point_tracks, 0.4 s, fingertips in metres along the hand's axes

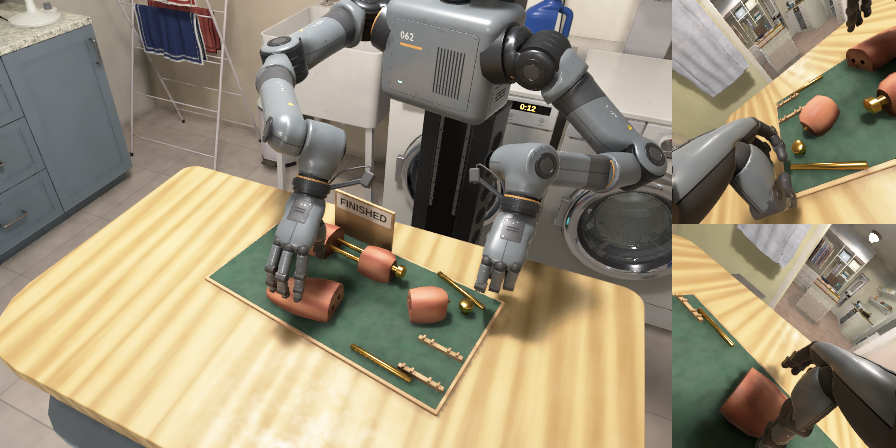R -52 83 888, 0 79 62, -41 56 -72, 95, tips 17 -9 123, 29 102 125, 6 103 125, -18 103 121. L 273 107 906, -1 78 62, 39 -57 72, 6, tips 18 -30 107, 25 -61 108, 6 -44 74, -13 -41 66. Camera 698, 0 -79 -62
0: (302.9, 216.2, 0.814)
1: (319.4, 250.9, 0.929)
2: (289.6, 292.2, 0.847)
3 thumb: (0.017, -0.009, 0.123)
4 index: (0.029, 0.102, 0.125)
5 middle: (0.006, 0.103, 0.125)
6 ring: (-0.018, 0.103, 0.121)
10: (501.5, 231.1, 0.831)
11: (488.5, 278.0, 0.915)
12: (486.0, 287.7, 0.896)
13 thumb: (0.018, -0.030, 0.107)
14 index: (0.025, -0.061, 0.108)
15 middle: (0.006, -0.044, 0.074)
16 ring: (-0.013, -0.041, 0.066)

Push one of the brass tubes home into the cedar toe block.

0: (302.6, 216.1, 0.814)
1: (319.1, 251.2, 0.929)
2: (289.3, 292.2, 0.846)
10: (475.1, 228.8, 0.862)
11: (464.7, 274.2, 0.947)
12: (461.9, 284.4, 0.926)
13 thumb: (0.017, -0.029, 0.108)
14 index: (0.025, -0.065, 0.109)
15 middle: (0.006, -0.044, 0.075)
16 ring: (-0.013, -0.040, 0.066)
